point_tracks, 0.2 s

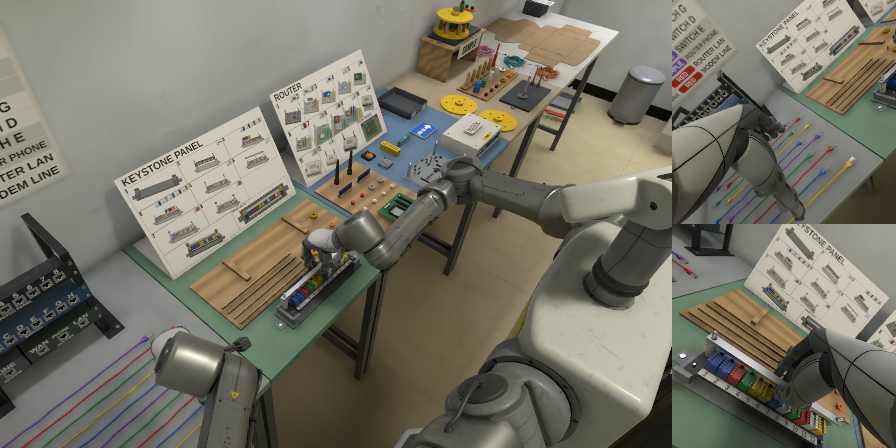R -50 114 1182, -7 70 71, -77 -48 41, 10, tips 17 38 134, 26 64 136, 7 64 135, -11 46 60. L -271 272 848, -4 71 71, 62 57 -54, 104, tips 9 10 133, 25 -112 135, 6 -113 135, -11 -113 131. Base. Camera 995, 5 -71 -71
0: (317.7, 235.1, 1.097)
1: (320.2, 269.8, 1.176)
2: (311.5, 263.8, 1.188)
3: (0.017, 0.038, 0.134)
4: (0.026, 0.064, 0.136)
5: (0.007, 0.064, 0.135)
6: (-0.011, 0.046, 0.060)
10: (176.4, 334.4, 0.763)
11: (205.3, 394.4, 0.815)
12: (175.2, 345.1, 0.881)
13: (0.009, 0.010, 0.133)
14: (0.025, -0.112, 0.135)
15: (0.006, -0.113, 0.135)
16: (-0.011, -0.113, 0.131)
base: (0.000, 0.000, 0.000)

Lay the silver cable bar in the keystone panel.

0: (317.7, 235.5, 1.098)
1: (321.4, 270.9, 1.175)
2: (310.5, 263.3, 1.191)
3: (0.016, 0.032, 0.134)
4: (0.026, 0.069, 0.135)
5: (0.007, 0.069, 0.135)
6: (-0.011, 0.046, 0.061)
10: (176.5, 334.2, 0.763)
11: (205.3, 394.2, 0.815)
12: (175.2, 345.0, 0.881)
